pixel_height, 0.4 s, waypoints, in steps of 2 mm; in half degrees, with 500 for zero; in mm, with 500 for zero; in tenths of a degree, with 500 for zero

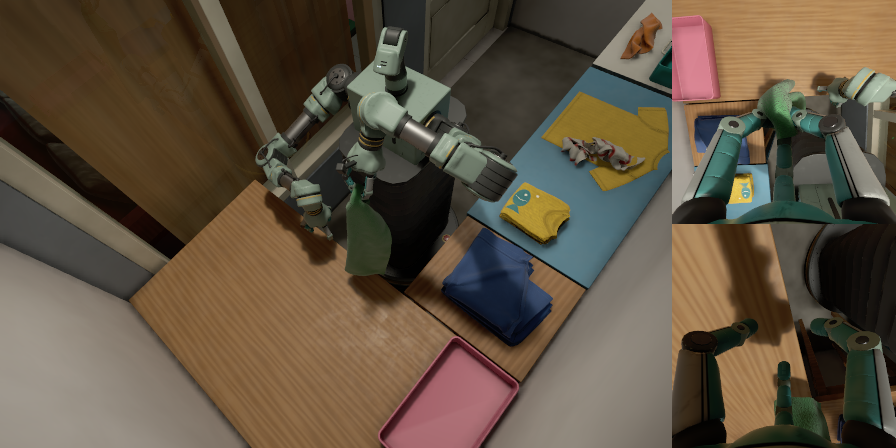R -263 1316 667, 0 100 1, 100 0 5, 67, tips 0 -42 147, 36 21 147, -36 21 147. L -87 913 559, -28 91 -31, -93 -18 31, 4, tips 0 10 147, 6 -11 144, -6 -3 147. Base. Camera 2204, -14 88 45, 99 16 0

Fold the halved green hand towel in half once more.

R322227444500500500501t500500500i500500500m500500500 L358191645500500500525t500472481i477521478m533518469 B500500500
